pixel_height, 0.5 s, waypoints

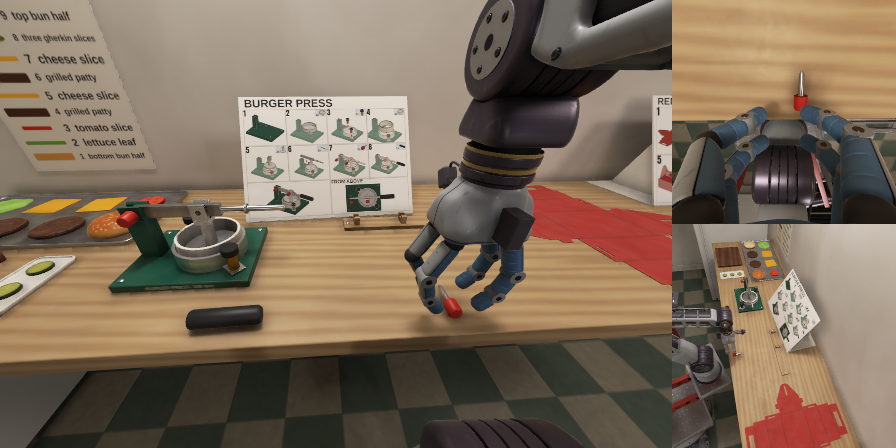R 147 225 211, -1 100 0, 100 1 7, 35, tips 18 -26 146, 18 26 147, -18 26 146, -18 -26 147. Base. Head -21 31. Camera 291, 0 51 86, 100 0 0

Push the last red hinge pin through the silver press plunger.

R469295060503501499499t500500500i500500500m500500500r500501500 B500500500
